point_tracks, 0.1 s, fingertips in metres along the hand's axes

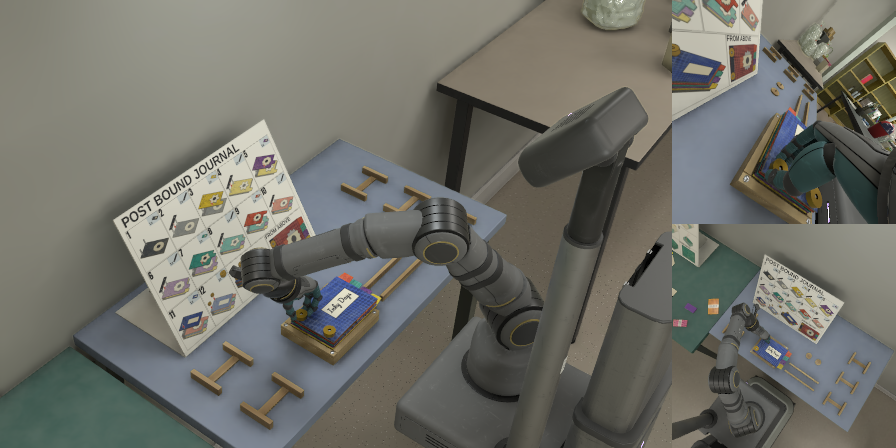R -68 168 1668, -3 76 65, 70 -44 55, 14, tips 15 26 104, 14 53 105, 3 53 105. Base. Camera 1264, 4 -76 -64
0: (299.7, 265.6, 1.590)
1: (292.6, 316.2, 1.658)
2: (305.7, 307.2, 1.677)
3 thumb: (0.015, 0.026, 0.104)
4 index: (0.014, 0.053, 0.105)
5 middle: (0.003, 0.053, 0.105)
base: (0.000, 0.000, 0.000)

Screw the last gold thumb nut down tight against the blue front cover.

0: (299.8, 267.0, 1.590)
1: (294.4, 314.9, 1.663)
2: (304.2, 311.8, 1.670)
3 thumb: (0.013, 0.034, 0.102)
4 index: (0.017, 0.046, 0.103)
5 middle: (0.003, 0.051, 0.104)
